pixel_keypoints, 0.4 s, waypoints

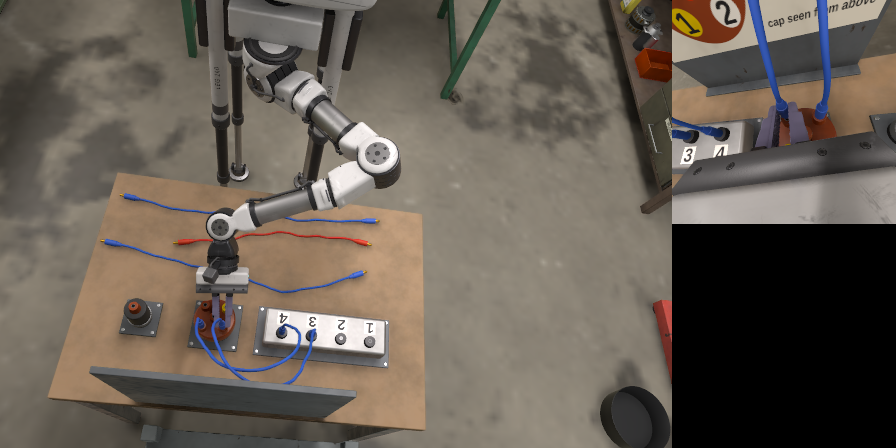R -257 219 1122, -6 98 19, -99 -3 -15, 14. Base. Camera 1256, 16 -44 -88

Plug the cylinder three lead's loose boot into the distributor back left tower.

R388569509391644508383644509 B500500500
